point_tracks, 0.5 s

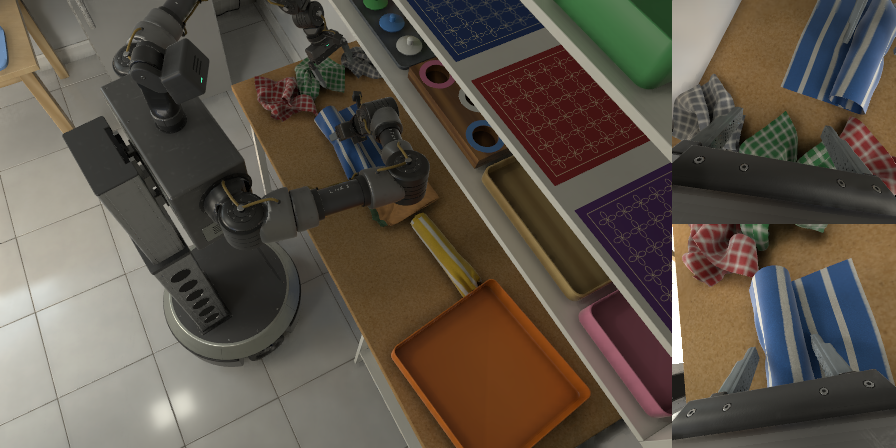R 26 -284 1568, -34 1 94, 88 -35 33, 73. L 4 -492 1615, 41 60 69, -75 65 -11, 110. Base. Camera 2175, 2 -44 -90
0: (358.1, 124.9, 1.455)
1: (330.3, 137.0, 1.553)
2: (356.2, 128.2, 1.583)
10: (320.0, 39.3, 1.533)
11: (321.0, 83.3, 1.608)
12: (351.1, 58.6, 1.622)
base: (0.000, 0.000, 0.000)

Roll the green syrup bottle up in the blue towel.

0: (358.7, 128.1, 1.439)
1: (332.9, 136.4, 1.542)
2: (356.2, 127.5, 1.564)
10: (320.1, 39.3, 1.533)
11: (321.1, 83.3, 1.608)
12: (351.1, 58.6, 1.622)
